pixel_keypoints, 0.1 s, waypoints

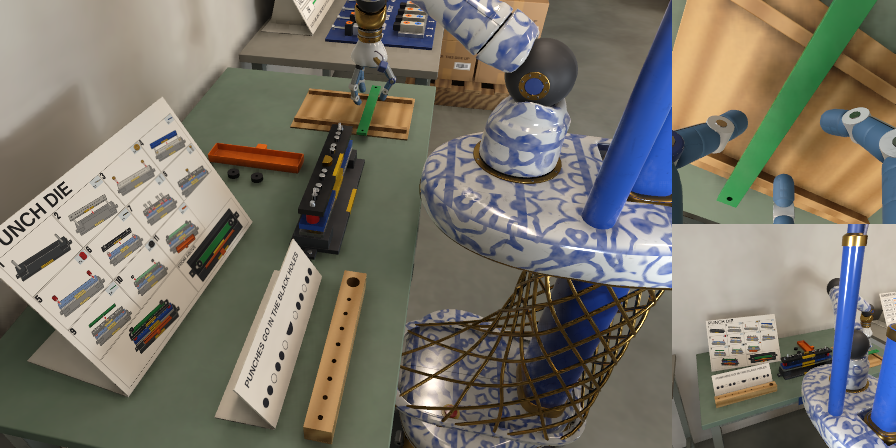R 84 -344 1361, 1 75 66, -98 -13 16, 62, tips 0 -39 146, 34 19 147, -34 19 146. Base. Camera 1530, 0 -75 -66

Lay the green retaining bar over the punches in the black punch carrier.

R532244506544310506516307505t500501500i500500500m500500500 B500501500
